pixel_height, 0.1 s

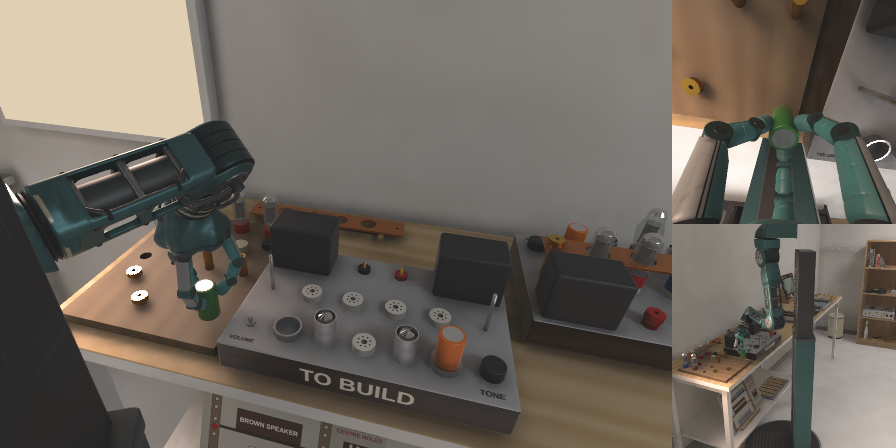R -187 406 464, 0 100 1, 82 1 -57, 28, tips 0 -22 152, 19 11 152, -19 11 152. Base. Camera 497, 1 52 85, 100 -2 0

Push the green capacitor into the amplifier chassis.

R206279114500515500485t500516492i478488488m522488488 B500500500
